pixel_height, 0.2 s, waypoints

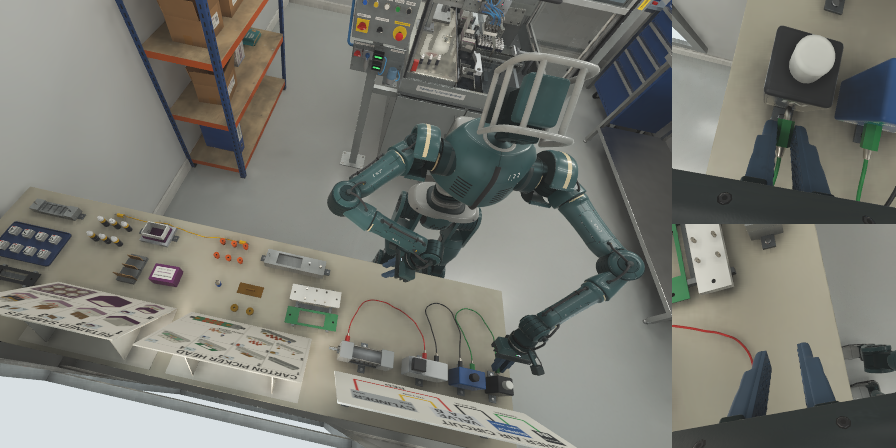R 274 966 404, -43 90 8, 17 -1 98, 27. L 645 1046 111, -11 91 -41, -98 -3 19, 15. Base. Camera 1099, 9 85 51, 99 -10 0

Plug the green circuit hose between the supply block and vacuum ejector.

R385269134500500500500 L498368054500500500485
